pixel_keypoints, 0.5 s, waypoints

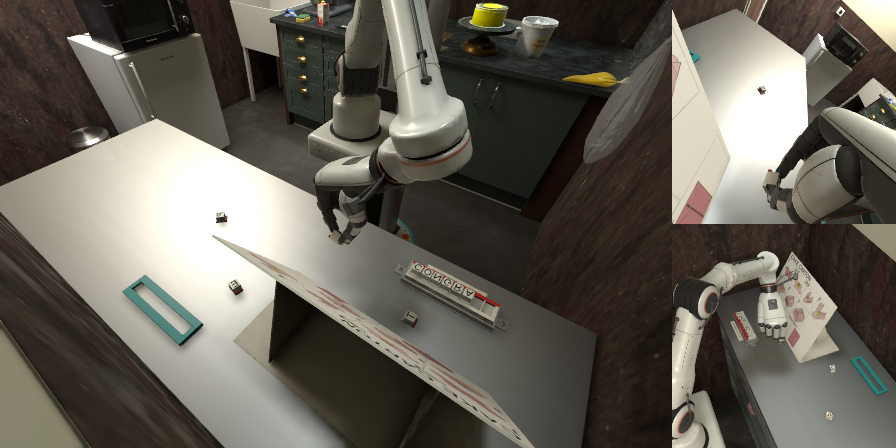R 8 11 624, -1 69 72, -66 -55 51, 5, tips 21 47 176, 23 82 178, 9 63 89, -14 60 80, -31 59 72. Base. Camera 585, 1 -69 -72

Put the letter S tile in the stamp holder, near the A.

R577467455578538465574528465t501513496i502487495m500500500r500500500l501499501 B500500500
